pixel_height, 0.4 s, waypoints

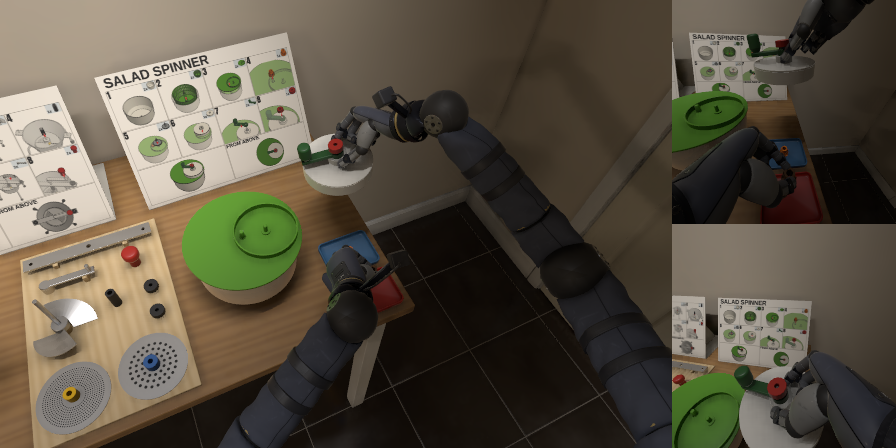R 25 609 605, -57 80 -19, -32 0 95, 17, tips 14 26 124, 15 69 126, 6 45 62, -10 43 56, -22 42 51. L 87 743 436, 50 79 36, 59 0 -81, 3, tips 15 -33 124, 16 -58 125, 6 -45 63, -10 -43 56, -22 -42 51. Base. Camera 856, 3 81 59, 100 -3 0

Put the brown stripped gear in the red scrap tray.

R338152247500499500485t504536485i507463484m500499501r501500500l500500500 L373282069500507500497t501487496i502513495m500501501r500501500l501501501 B500500500
